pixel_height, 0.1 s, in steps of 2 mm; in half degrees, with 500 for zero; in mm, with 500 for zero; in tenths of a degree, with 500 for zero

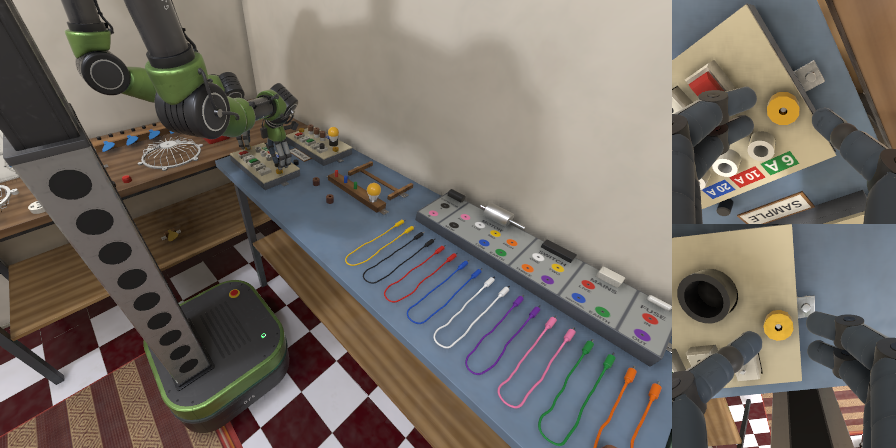R -199 535 952, 2 100 -2, 63 -2 -78, 32, tips 0 -25 145, 12 24 146, -12 24 146. L -355 549 1137, 0 100 -2, -5 2 100, 41, tips 0 29 145, 12 -28 147, -12 -29 147. Base. Camera 1413, 0 65 76, 100 0 0

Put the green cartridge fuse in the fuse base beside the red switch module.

R286153457504446496501t500501500i500501500m500500500 L244135445500499500499t500500500i500500500m500501499 B500500500
